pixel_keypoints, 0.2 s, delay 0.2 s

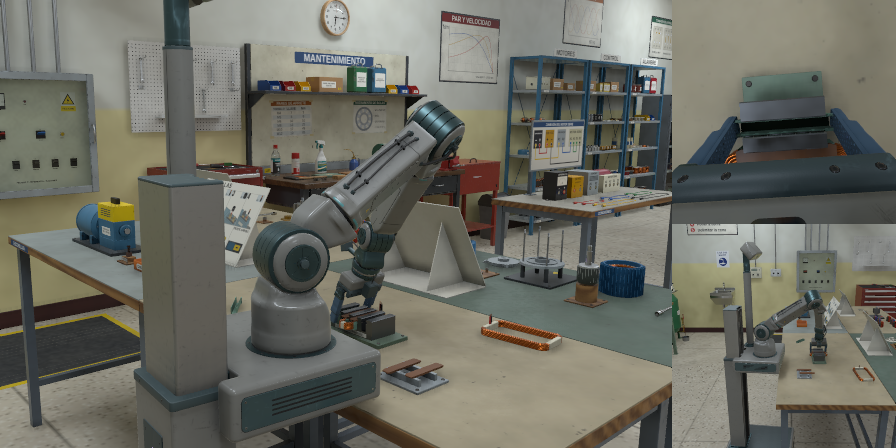R 36 222 1676, -26 86 44, 75 -11 66, 100. Base. Camera 1412, 1 -98 -17

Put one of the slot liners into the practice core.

R526573500494639498531624502 B500500500
